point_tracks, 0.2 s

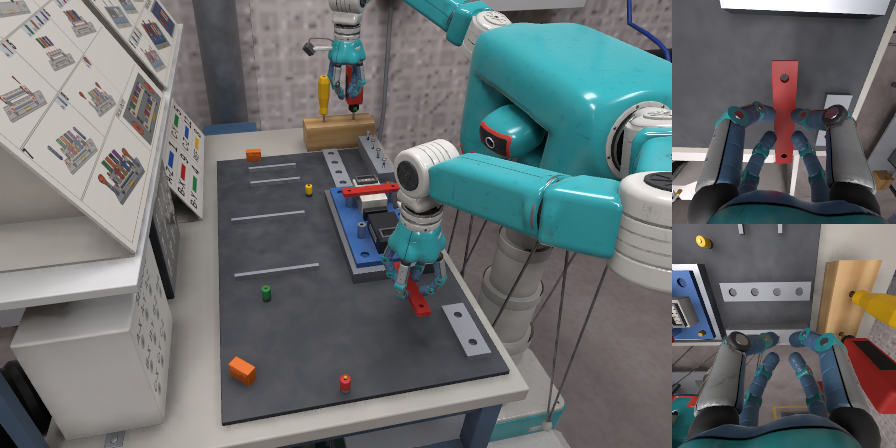R 24 -316 1158, -1 80 60, 56 -49 67, 21, tips 0 -17 123, 17 0 123, 0 17 123, -17 0 123. L 121 97 777, -1 80 60, 52 -51 69, 26, tips 0 19 120, 20 0 122, 0 -21 122, -21 0 122. Base. Camera 636, 1 -80 -60
0: (346.0, 39.8, 1.087)
1: (340.3, 93.9, 1.145)
2: (349.6, 88.7, 1.172)
3: (0.000, -0.017, 0.123)
4: (0.017, 0.000, 0.123)
5: (0.000, 0.017, 0.123)
6: (-0.017, 0.000, 0.123)
10: (418.5, 223.4, 0.705)
11: (415.9, 274.7, 0.793)
12: (403.9, 291.7, 0.761)
13: (0.000, 0.019, 0.120)
14: (0.020, 0.000, 0.122)
15: (0.000, -0.021, 0.122)
16: (-0.021, 0.000, 0.122)
base: (0.000, 0.000, 0.000)

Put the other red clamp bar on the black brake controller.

0: (345.8, 39.9, 1.087)
1: (340.1, 94.0, 1.145)
2: (349.5, 88.7, 1.172)
3: (0.000, -0.018, 0.123)
4: (0.017, 0.000, 0.122)
6: (-0.017, 0.000, 0.122)
10: (414.7, 204.2, 0.717)
11: (408.8, 258.8, 0.801)
12: (404.6, 270.8, 0.777)
13: (0.000, -0.006, 0.104)
14: (-0.018, 0.000, 0.091)
15: (0.000, 0.017, 0.092)
16: (0.018, 0.000, 0.091)
